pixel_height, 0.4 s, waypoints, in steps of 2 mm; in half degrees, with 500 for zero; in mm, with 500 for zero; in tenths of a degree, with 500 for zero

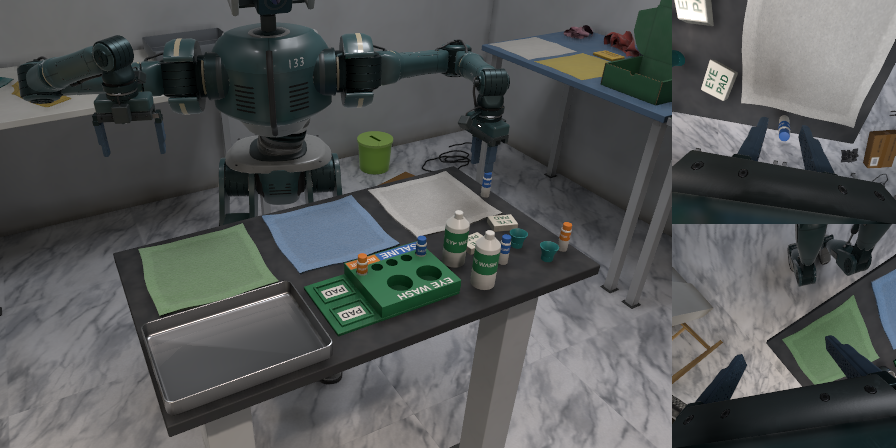R -445 549 1173, 1 100 1, 100 -1 8, 110. L 360 668 1325, 0 100 0, -42 0 91, 44. Base. Camera 1575, 0 54 84, 100 1 0

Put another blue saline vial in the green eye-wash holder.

R134148513 L488159452500500500500 B500500500
